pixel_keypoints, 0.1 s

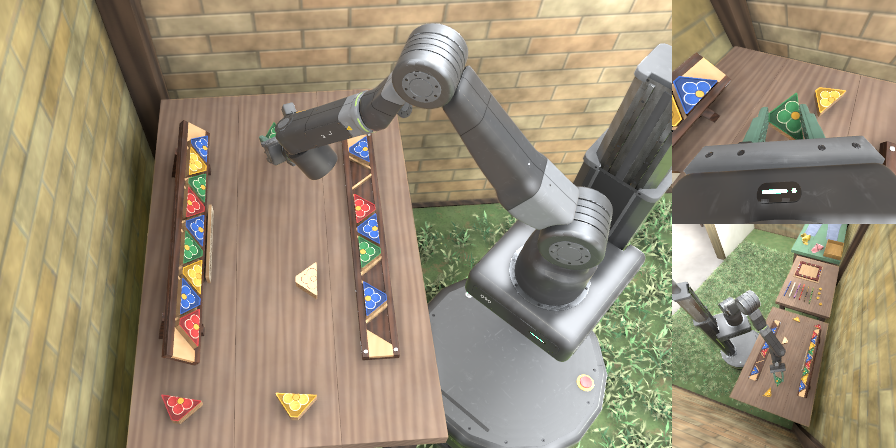R -143 -203 1542, -44 -30 85, 85 -44 29, 43. Base. Camera 1264, 0 -54 -84

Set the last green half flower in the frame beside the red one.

R476401486449387491469375487 B500500500
